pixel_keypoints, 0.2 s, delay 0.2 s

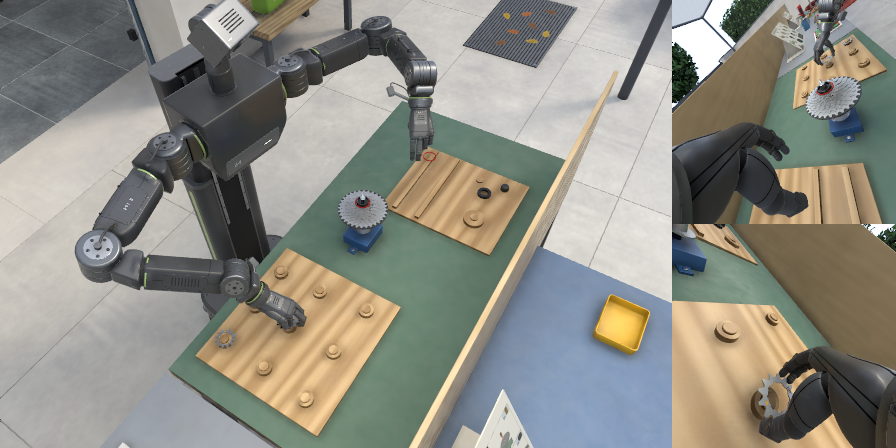R -122 237 1366, 7 62 78, 97 15 -20, 53, tips 13 7 104, 20 72 105, 5 72 105, -9 34 51, -18 34 47. L 214 -205 1495, 4 63 78, 1 -78 63, 49, tips 13 -8 104, 20 -70 105, 5 -70 106, -8 -33 56, -18 -33 50. Base. Camera 1259, -4 -62 -78

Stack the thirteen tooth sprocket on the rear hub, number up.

R451582501446619499467624502t500505500i500498500m500498500r500500500l500500500 L579337500575376498577399502t500499500i500500500m500500500r500500500l500499499
